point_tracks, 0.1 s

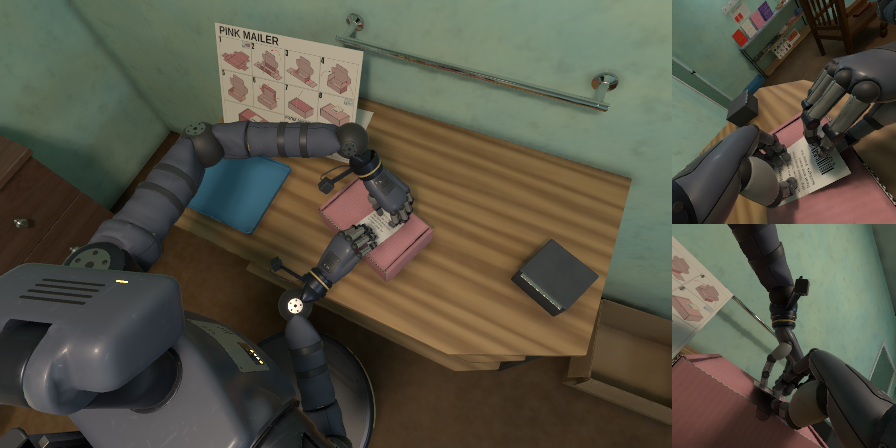R 60 24 919, 65 -33 68, 29 -72 -63, 12, tips 16 31 124, 21 57 126, 4 59 124, -13 56 121, -27 58 109. L 120 -18 943, 12 42 90, -73 -58 37, 22, tips 15 -28 124, 21 -66 125, 4 -66 125, -12 -67 122, -28 -69 109. Base. Camera 945, -12 -42 -90
0: (326.4, 253.1, 0.838)
1: (358.8, 238.2, 0.929)
2: (363.3, 228.7, 0.909)
3: (0.016, 0.031, 0.124)
4: (0.021, 0.057, 0.126)
5: (0.004, 0.059, 0.124)
6: (-0.013, 0.056, 0.121)
7: (-0.027, 0.058, 0.109)
10: (385.0, 190.8, 0.835)
11: (378.7, 210.4, 0.951)
12: (392.4, 220.5, 0.935)
13: (0.015, -0.028, 0.124)
14: (0.021, -0.066, 0.125)
15: (0.004, -0.066, 0.125)
16: (-0.012, -0.067, 0.122)
17: (-0.028, -0.069, 0.109)
base: (0.000, 0.000, 0.000)

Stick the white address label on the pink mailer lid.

0: (327.6, 251.9, 0.823)
1: (354.5, 242.8, 0.927)
2: (361.4, 228.7, 0.906)
3: (0.015, 0.025, 0.124)
4: (0.021, 0.063, 0.125)
5: (0.004, 0.062, 0.125)
6: (-0.013, 0.062, 0.122)
7: (-0.027, 0.065, 0.109)
10: (384.3, 192.9, 0.845)
11: (379.8, 213.5, 0.959)
12: (389.9, 221.0, 0.947)
13: (0.016, -0.037, 0.122)
14: (0.021, -0.063, 0.124)
15: (0.004, -0.064, 0.125)
